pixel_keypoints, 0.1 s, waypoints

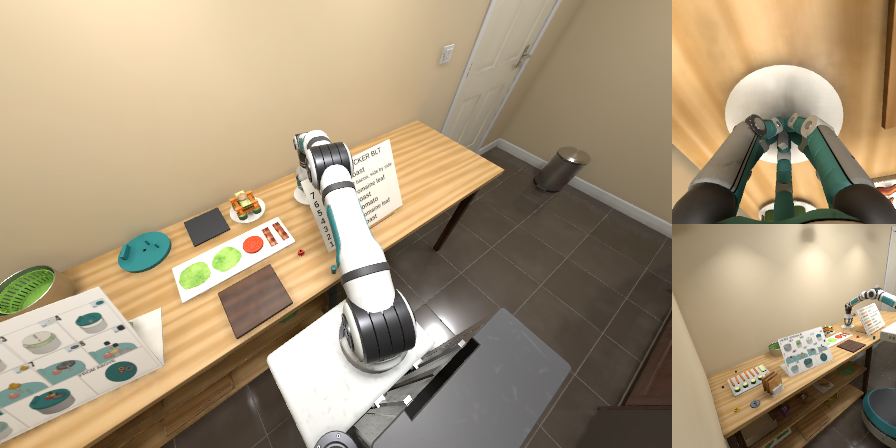R -120 -158 1110, 0 61 79, -60 63 -49, 6, tips 0 -9 147, 9 -3 146, 6 9 146, -8 11 147, -12 -4 147. Base. Camera 1662, 0 -61 -79

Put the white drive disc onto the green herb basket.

R470402456473434457472436463t500512493i486505490m491487491r510486490l515505491 B500499500
